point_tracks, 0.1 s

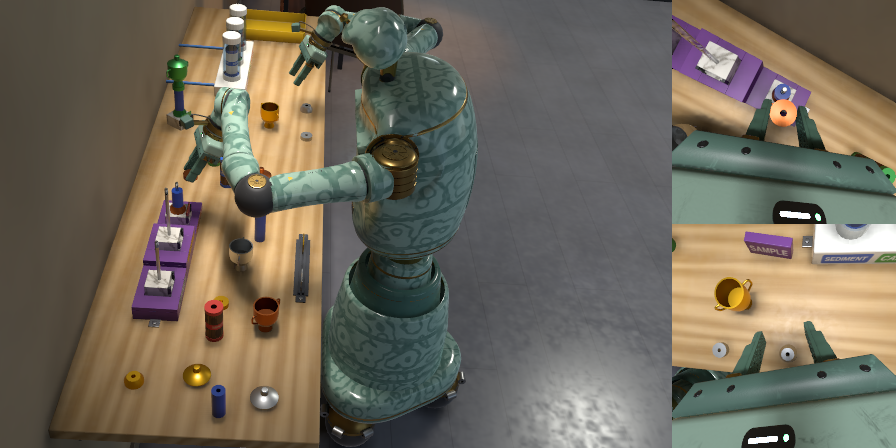R -126 -459 2344, -56 72 42, -26 -63 73, 54. L -357 -127 1842, -55 72 42, -26 -63 73, 35. Base. Camera 1259, 9 -77 -63
0: (315.8, 44.3, 2.294)
1: (297.3, 81.6, 2.316)
2: (292.1, 70.0, 2.371)
10: (212.8, 133.3, 1.791)
11: (187.9, 164.6, 1.862)
12: (190.5, 177.5, 1.822)
base: (0.000, 0.000, 0.000)

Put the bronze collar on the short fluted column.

0: (315.8, 44.3, 2.294)
1: (297.3, 81.6, 2.317)
2: (292.1, 70.0, 2.371)
10: (210.4, 133.8, 1.790)
11: (185.7, 166.3, 1.857)
12: (187.8, 176.9, 1.824)
